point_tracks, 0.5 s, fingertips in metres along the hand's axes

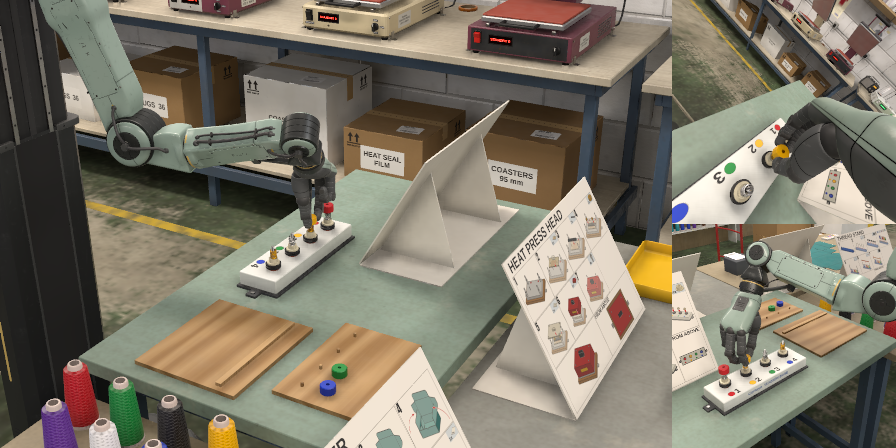R -56 -17 2087, 2 90 44, 22 -43 88, 18, tips 19 38 148, 31 75 150, 8 76 149, -13 48 76. Base. Camera 988, -2 -90 -43
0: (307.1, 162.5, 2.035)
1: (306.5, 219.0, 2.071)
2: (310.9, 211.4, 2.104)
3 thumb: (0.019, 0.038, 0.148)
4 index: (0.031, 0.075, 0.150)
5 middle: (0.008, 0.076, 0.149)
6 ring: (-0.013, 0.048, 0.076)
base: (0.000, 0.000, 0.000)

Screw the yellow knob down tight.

0: (306.5, 162.0, 2.036)
1: (303.8, 216.2, 2.081)
2: (312.1, 213.1, 2.094)
3 thumb: (0.022, 0.064, 0.139)
4 index: (0.029, 0.060, 0.145)
5 middle: (0.007, 0.062, 0.144)
6 ring: (-0.013, 0.049, 0.070)
